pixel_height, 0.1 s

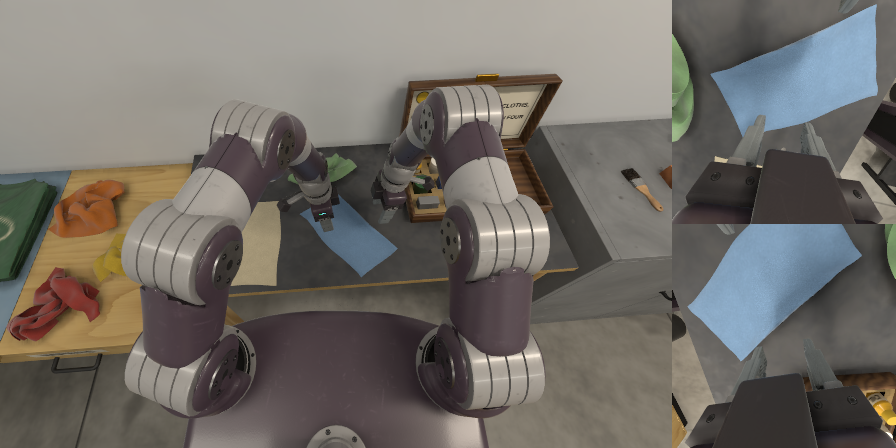R 126 755 475, -11 99 -2, -18 0 98, 54. L -27 755 449, 12 99 4, 18 2 -98, 52. Base. Head 0 60. Camera 830, 0 87 49, 100 0 0

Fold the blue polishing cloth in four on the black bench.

R375208072500483502500 L327221072500484497504 B500500500
